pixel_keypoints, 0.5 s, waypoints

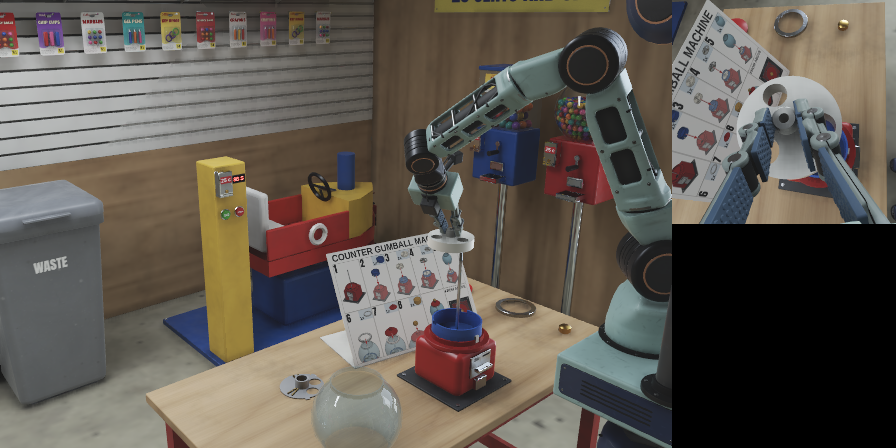R 260 5 1470, 34 52 79, 86 17 -48, 23. Base. Camera 1604, 0 -95 -31

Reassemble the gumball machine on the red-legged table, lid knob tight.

R612468499617508497630512500 B500500500
